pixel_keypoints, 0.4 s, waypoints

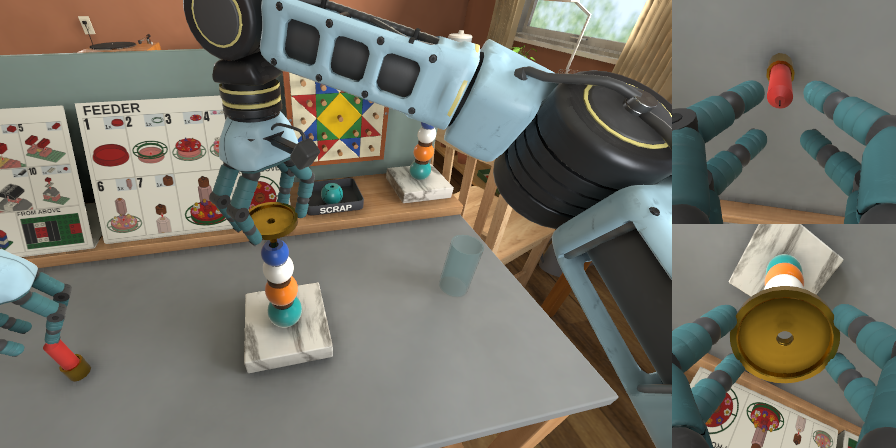R -86 -12 412, 0 79 62, -69 45 -57, 57, tips 19 -36 131, 19 37 131, -19 37 131, -19 -35 131. L -417 148 436, -1 79 61, -91 25 -34, 24, tips 19 20 131, 19 -20 131, -19 -20 131, -19 20 131. Base. Head -11 38. Camera 503, 0 -79 -62

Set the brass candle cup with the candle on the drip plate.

R422374533453485516416516540t500520496i500469492m500470492r500530492 L169606576t500500501i500500500m500499501r500501501 B500500500
